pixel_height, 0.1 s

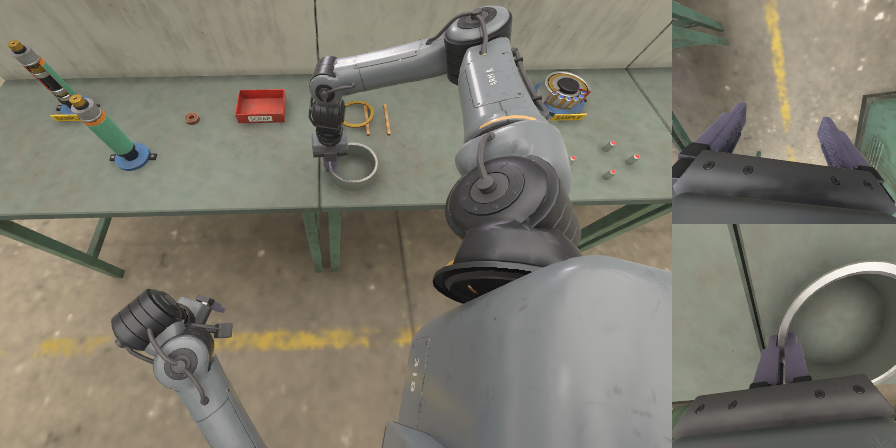R -18 702 537, 0 100 0, 100 0 9, 10. L -279 651 58, 0 100 0, -29 0 -96, 94. Base. Head -73 64. Camera 736, 0 90 44, 100 0 0

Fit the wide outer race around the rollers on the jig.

R329160058500500500490 L205331085 B500500500
